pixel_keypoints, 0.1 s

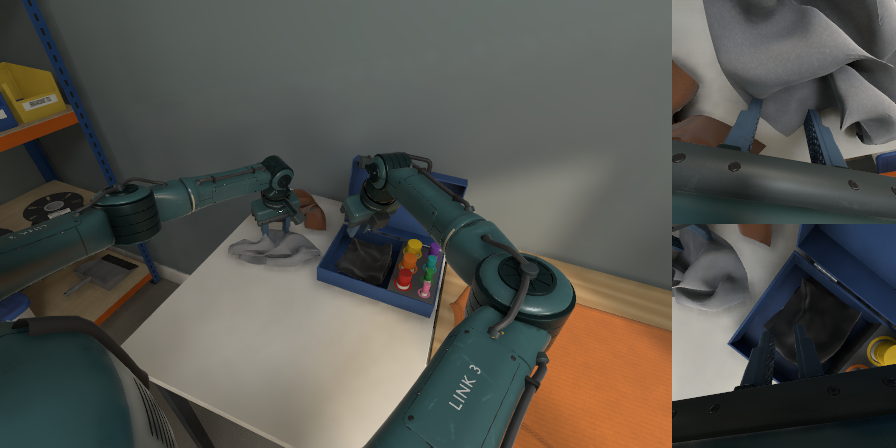R 49 11 738, -22 49 84, 88 -28 39, 22. L -163 23 882, -14 66 74, -85 31 -43, 46. Base. Camera 605, 5 -77 -64

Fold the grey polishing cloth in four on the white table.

R538462502513510501528502501 L439466504428519503450508503 B500500500
